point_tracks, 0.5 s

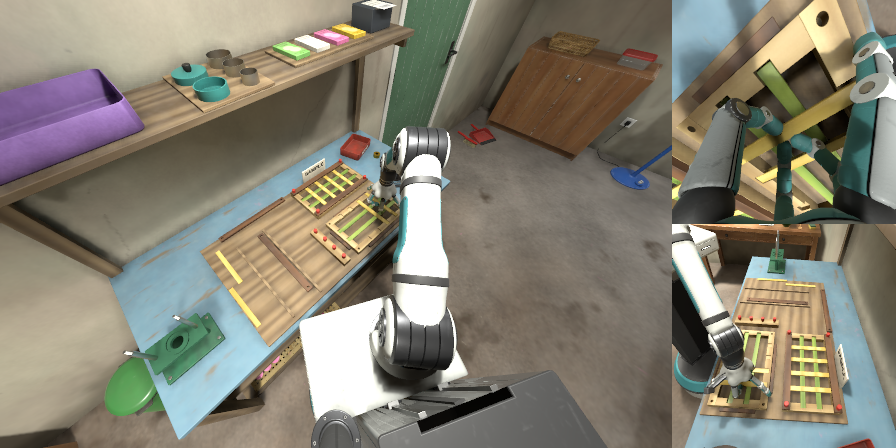R 209 -90 1101, 0 57 82, -72 57 -40, 16, tips 0 -16 132, 103 -34 137, 9 13 132, -9 13 132, -103 -34 137. Base. Camera 881, 0 -58 -81
0: (384.0, 185.8, 1.003)
1: (382.1, 201.8, 1.108)
2: (377.1, 205.9, 1.094)
3: (0.000, -0.016, 0.132)
4: (0.103, -0.034, 0.137)
5: (0.009, 0.013, 0.132)
6: (-0.009, 0.013, 0.132)
7: (-0.103, -0.034, 0.137)
base: (0.000, 0.000, 0.000)

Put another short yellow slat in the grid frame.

0: (384.1, 186.3, 1.008)
1: (382.1, 202.4, 1.113)
2: (377.4, 206.2, 1.100)
3: (0.000, -0.014, 0.131)
4: (0.103, -0.033, 0.137)
5: (0.009, 0.012, 0.132)
7: (-0.103, -0.033, 0.137)
